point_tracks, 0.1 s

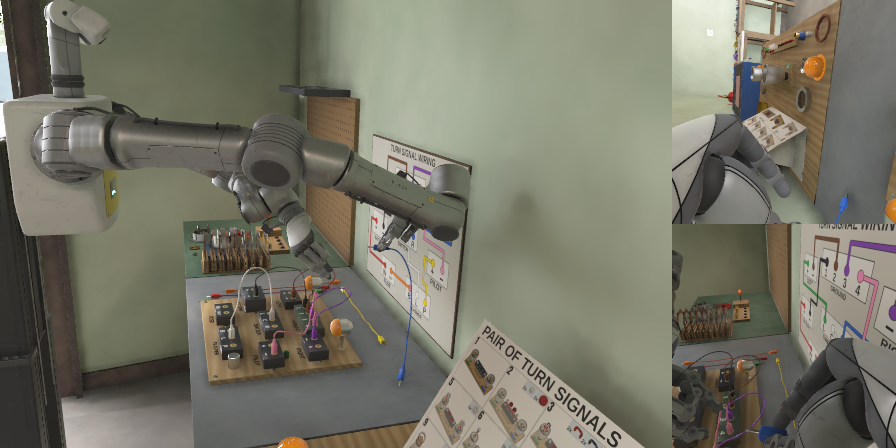R 105 44 1190, -58 74 33, 20 -27 94, 0, tips 16 38 134, 18 60 135, 7 48 68, -11 46 60. L -23 112 1280, 68 72 16, 5 -27 96, 14, tips 15 -29 134, 16 -72 136, 7 -47 80, -11 -44 71. Base. Camera 680, 3 -96 -27
0: (416.7, 202.3, 1.150)
1: (381.7, 244.4, 1.180)
2: (382.8, 241.6, 1.199)
3: (0.016, 0.038, 0.134)
4: (0.018, 0.060, 0.135)
5: (0.007, 0.048, 0.068)
6: (-0.011, 0.046, 0.060)
10: (290.6, 234.1, 1.260)
11: (326.0, 267.4, 1.296)
12: (325.0, 272.4, 1.264)
13: (0.015, -0.029, 0.134)
14: (0.016, -0.072, 0.136)
15: (0.007, -0.047, 0.080)
16: (-0.011, -0.044, 0.071)
base: (0.000, 0.000, 0.000)

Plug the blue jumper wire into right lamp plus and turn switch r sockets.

0: (414.8, 185.8, 1.123)
1: (379.3, 230.5, 1.143)
2: (379.0, 227.9, 1.162)
3: (0.018, 0.058, 0.127)
4: (0.021, 0.041, 0.127)
6: (-0.011, 0.045, 0.061)
10: (288.7, 242.0, 1.220)
11: (324.7, 274.5, 1.264)
12: (325.3, 280.0, 1.232)
15: (0.006, -0.047, 0.080)
16: (-0.011, -0.043, 0.070)
